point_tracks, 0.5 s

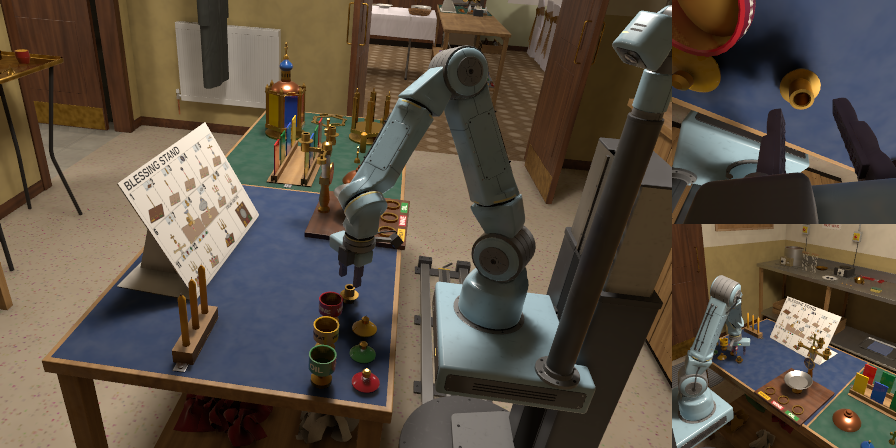R 43 124 1161, -6 88 48, -60 -41 68, 39. Base. Camera 731, 6 -88 -48
0: (358.8, 232.1, 1.103)
1: (363.2, 286.1, 1.141)
2: (346.3, 272.9, 1.182)
base: (0.000, 0.000, 0.000)

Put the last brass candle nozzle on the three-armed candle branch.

0: (356.7, 241.7, 1.117)
1: (361.1, 294.7, 1.155)
2: (344.5, 281.4, 1.195)
